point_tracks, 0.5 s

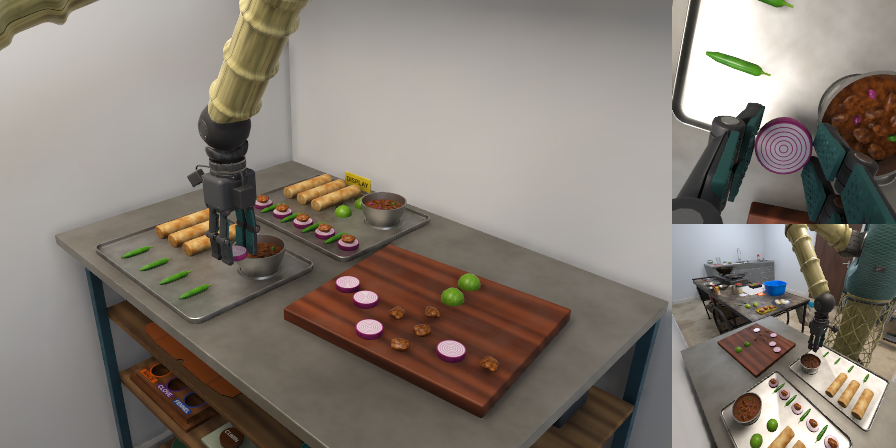R -187 42 1173, 0 90 43, 68 -31 66, 44. Base. Camera 639, 0 -90 -43
0: (228.7, 185.3, 1.122)
1: (219.6, 251.9, 1.152)
2: (247.0, 240.2, 1.194)
base: (0.000, 0.000, 0.000)

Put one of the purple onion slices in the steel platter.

0: (178.5, 172.2, 1.181)
1: (171.5, 235.7, 1.212)
2: (198.7, 225.0, 1.254)
